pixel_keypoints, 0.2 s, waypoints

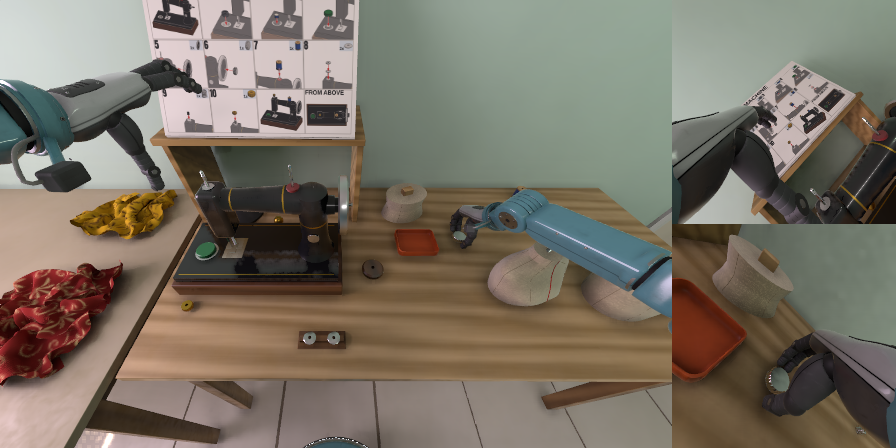R 357 34 697, 1 69 72, 0 -72 69, 49, tips 15 15 124, 24 79 125, 6 78 126. L -236 -131 367, 18 17 97, -26 96 -12, 96, tips 15 32 111, 21 -124 111, 4 -125 112. Base. Head 0 46. Camera 539, 0 -70 -72

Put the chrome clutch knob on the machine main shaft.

R639470499626528504619504495t500506500i500494500m500494500 L252281499t500500500i500499499 B500500500
